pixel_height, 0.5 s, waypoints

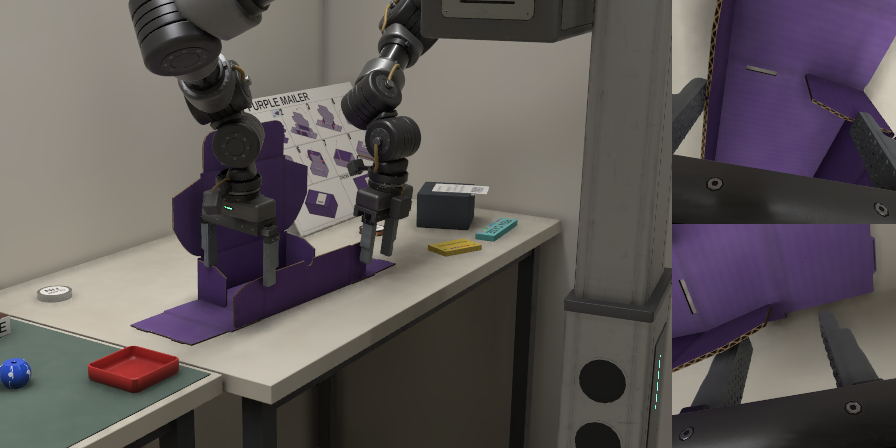R 74 497 1731, -12 99 9, 61 0 80, 52. L -149 467 1534, -3 99 11, -82 -8 57, 110. Base. Camera 540, 0 25 97, 100 0 0

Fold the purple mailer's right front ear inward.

R343251043500500500501 L239276060496501495501 B500500500
